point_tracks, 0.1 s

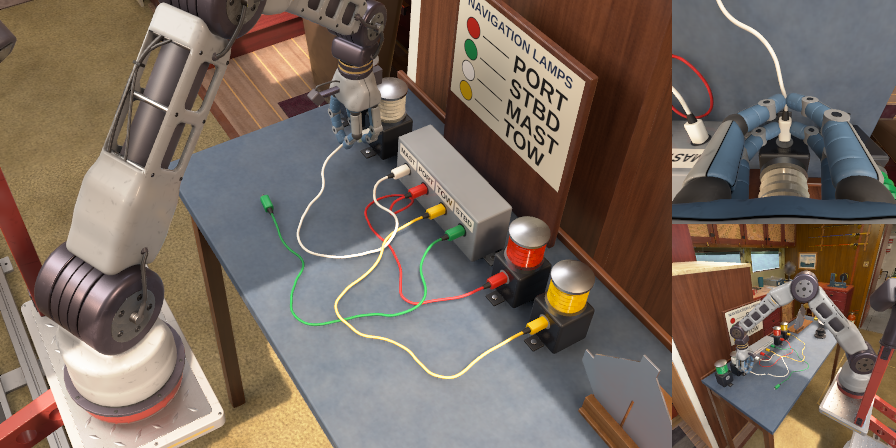R 33 -161 1559, 0 68 73, -53 -62 58, 0, tips 18 -5 148, 18 10 148, -18 13 146, -18 -12 145. Base. Camera 1100, -2 -68 -74
0: (354.1, 82.7, 1.471)
1: (356.1, 138.3, 1.553)
2: (350.2, 132.2, 1.565)
3: (0.018, -0.005, 0.148)
4: (0.018, 0.010, 0.148)
5: (-0.018, 0.013, 0.146)
6: (-0.018, -0.012, 0.145)
base: (0.000, 0.000, 0.000)

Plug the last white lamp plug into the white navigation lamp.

0: (358.0, 80.8, 1.473)
1: (360.0, 136.4, 1.555)
2: (354.0, 130.3, 1.567)
3: (0.018, 0.028, 0.124)
4: (0.018, -0.036, 0.112)
5: (-0.018, -0.028, 0.117)
6: (-0.018, 0.029, 0.118)
